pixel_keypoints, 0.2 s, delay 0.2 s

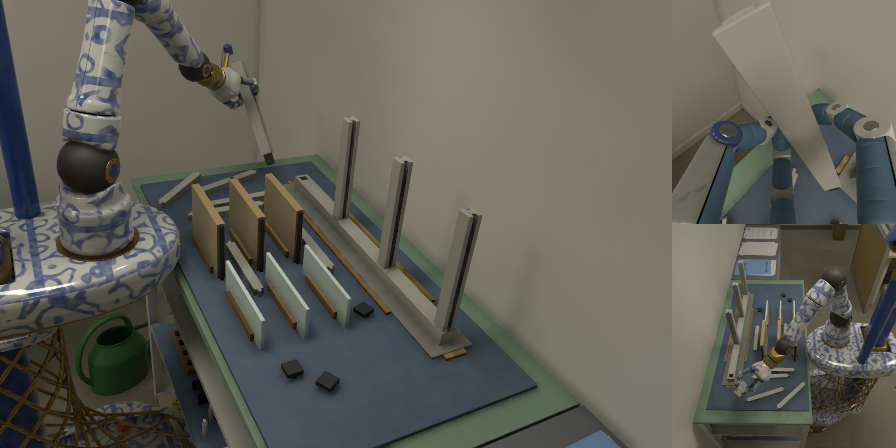R -256 -351 1668, 30 8 95, 74 61 -29, 14, tips 0 -6 145, 26 20 146, -7 1 146. Base. Camera 818, 9 -85 -51

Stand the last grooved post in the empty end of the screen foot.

R406292486430290481438312480t500528479i463473474m534483465 B500500500
